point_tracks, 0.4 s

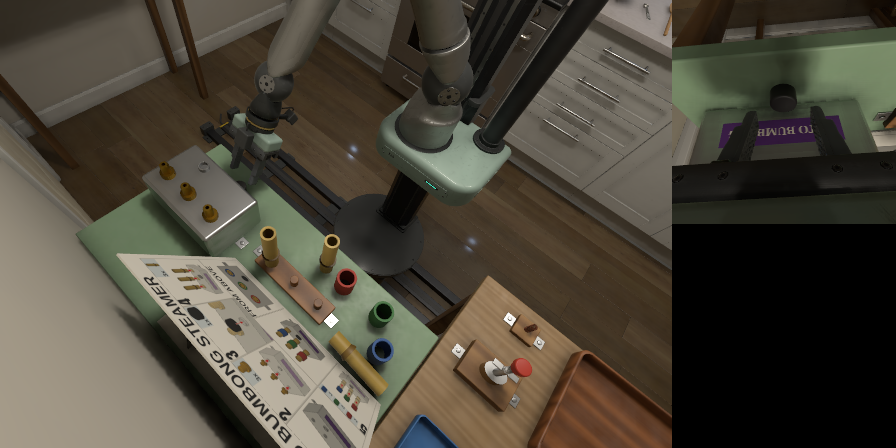R -216 -123 795, -42 72 56, 73 63 -26, 54. Camera 713, 11 -48 -87
0: (258.1, 125.9, 0.728)
1: (232.9, 161.5, 0.804)
2: (253.7, 179.9, 0.786)

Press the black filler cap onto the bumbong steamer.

0: (252.7, 142.1, 0.752)
1: (228.7, 175.2, 0.829)
2: (248.7, 193.4, 0.809)
